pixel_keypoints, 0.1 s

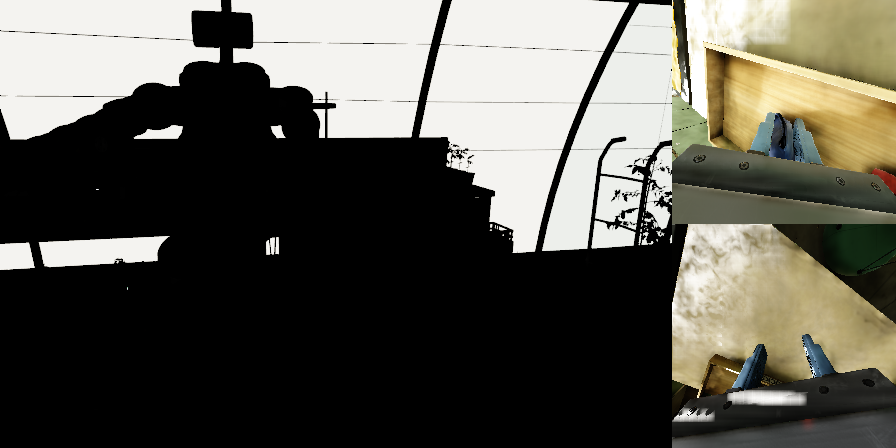R -523 12 1159, 0 97 23, 54 -19 82, 50. L -405 240 921, -52 85 6, 81 47 34, 26. Base. Camera 1282, 1 -97 -23

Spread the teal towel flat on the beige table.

L323602507 B500500500
